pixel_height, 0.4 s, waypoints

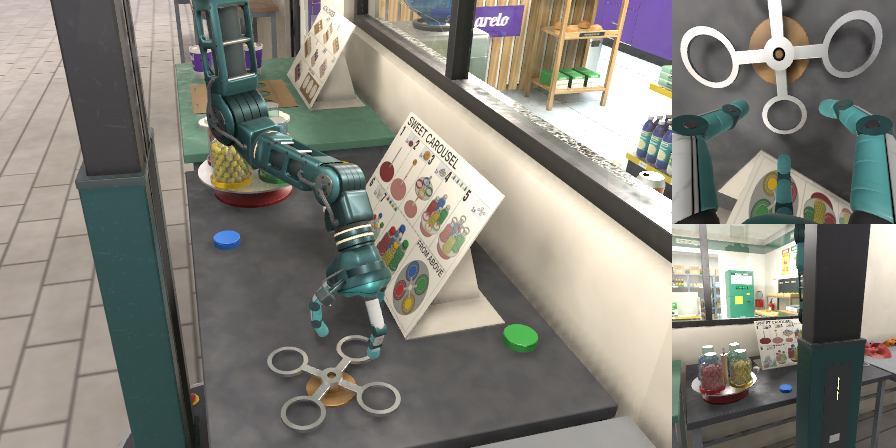R 38 643 798, 0 100 0, -43 0 90, 92, tips 0 -54 152, 47 27 153, -47 27 152. Base. Camera 706, 0 49 87, 100 -1 0

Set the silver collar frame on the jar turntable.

R356346027500500500479t500513499i485491498m515491498 B500500500
